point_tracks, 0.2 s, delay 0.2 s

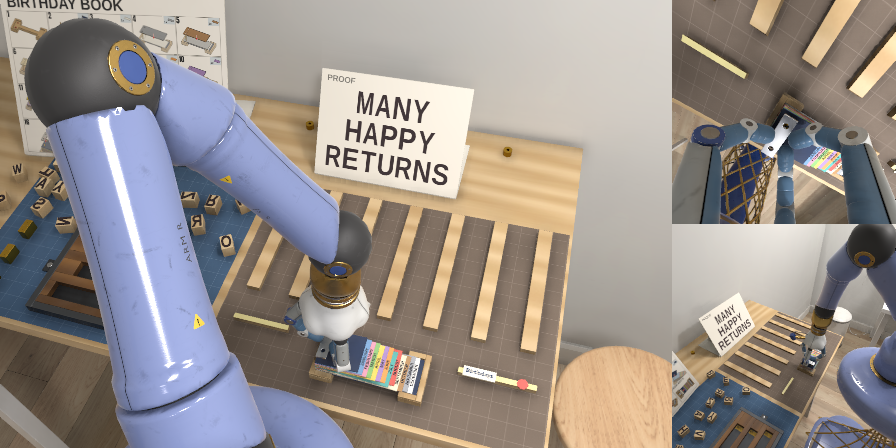R -6 167 945, -4 58 81, 96 25 -14, 14, tips 0 -20 133, 11 8 130, -10 8 131. Base. Camera 896, -7 -62 -78
0: (333.6, 299.7, 0.847)
1: (319.1, 337.4, 0.947)
2: (342.2, 344.0, 0.942)
3: (0.000, -0.020, 0.133)
4: (0.011, 0.008, 0.130)
5: (-0.010, 0.008, 0.131)
base: (0.000, 0.000, 0.000)

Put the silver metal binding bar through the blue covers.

0: (333.3, 301.2, 0.848)
1: (323.7, 339.9, 0.947)
2: (337.1, 343.8, 0.944)
3: (0.000, -0.015, 0.130)
4: (0.011, 0.006, 0.130)
5: (-0.009, 0.005, 0.130)
